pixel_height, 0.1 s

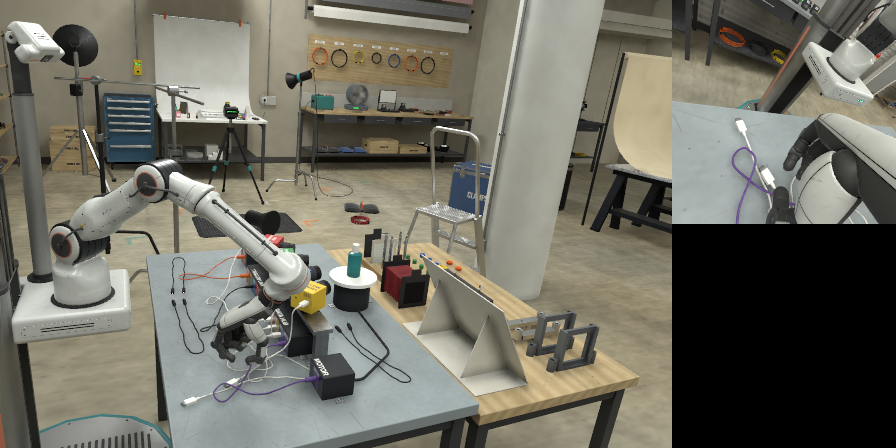R -189 769 1132, 7 100 -3, -96 8 27, 14, tips 24 42 154, 25 92 156, 9 61 105, -14 57 94, -30 55 85. Base. Camera 836, 2 31 95, 100 -8 0

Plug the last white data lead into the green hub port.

R239363059502518503501t500500500i500500500m500500500r500500500l500500500 B500500500
